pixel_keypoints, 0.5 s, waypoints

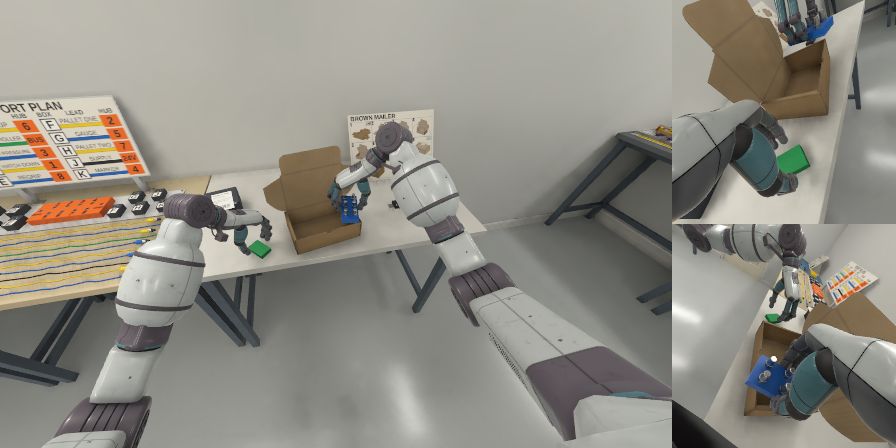R 46 -62 762, 0 70 71, -100 1 -1, 50, tips 21 22 153, 30 92 154, 5 93 154. L -268 64 757, 1 71 71, -56 59 -58, 57, tips 21 -19 153, 30 -96 155, 5 -97 155. Base. Head -7 45. Camera 1482, 0 -71 -71

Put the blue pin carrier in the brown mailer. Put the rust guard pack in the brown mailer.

R499427493507470501491476485t502523495i500484497m500491498 L412498528412547522432522528t500501500i500499500m500500500
